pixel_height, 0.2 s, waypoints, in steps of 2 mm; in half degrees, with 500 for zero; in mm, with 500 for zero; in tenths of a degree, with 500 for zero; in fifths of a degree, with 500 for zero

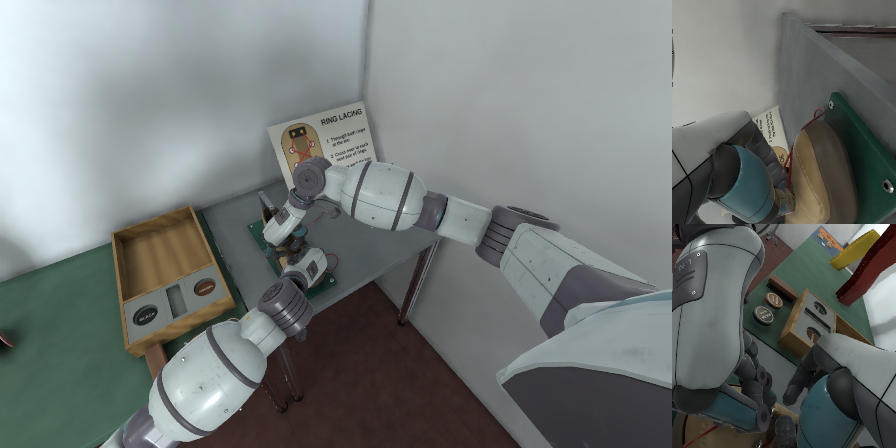R -136 622 504, 2 99 15, -86 10 -49, 5, tips 24 40 133, 27 76 135, 8 55 92. L -114 623 478, -51 54 67, -76 8 -65, 0, tips 21 -48 154, 25 -67 155, 9 -56 78. Base. Head -23 45. Camera 1536, 0 71 70, 100 0 0

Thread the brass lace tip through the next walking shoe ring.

R288251454501501499501t500499500i500500500m500500500 L294257456501500502500t502489497i502511497m500500500 B500500500 E501500
